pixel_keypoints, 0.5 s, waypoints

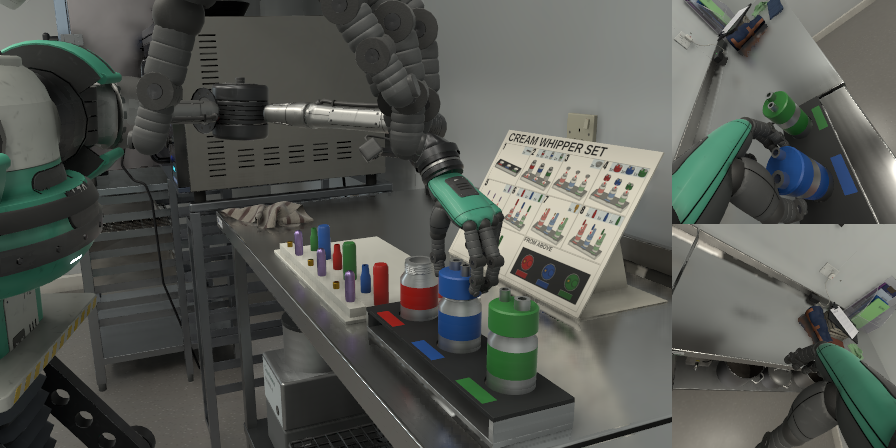R -27 -43 286, 3 97 24, 99 1 -14, 96, tips 15 -12 123, 21 106 124, 4 106 125, -13 107 122, -28 104 102. L 166 70 867, 2 97 25, -51 -21 83, 63, tips 15 -8 125, 23 -86 125, 6 -86 125, -10 -40 63, -22 -40 56. Base. Camera 426, -3 -97 -25

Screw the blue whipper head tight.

R424065499 L623446500592576465650577532t500500500i500500500m500500500r500500503l500500502 B500500500
